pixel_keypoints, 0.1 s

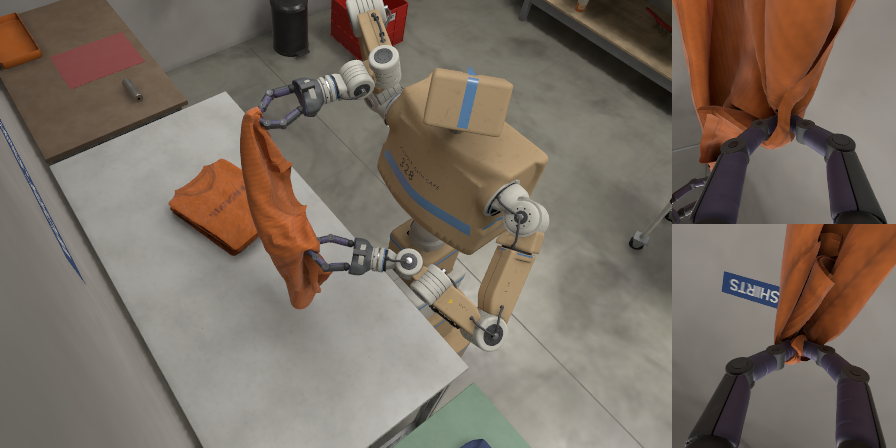R -173 -248 1180, -93 33 -14, 36 87 -33, 1, tips 0 5 143, 0 23 145. L -56 63 1317, -98 -14 14, -19 92 -35, 0, tips 0 10 147, 0 -7 148. Base. Camera 1558, 3 -58 -82

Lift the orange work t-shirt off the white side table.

R473308501421329500423337502t500525481i500458477 L533552470484544474485533473t500466476i500548460
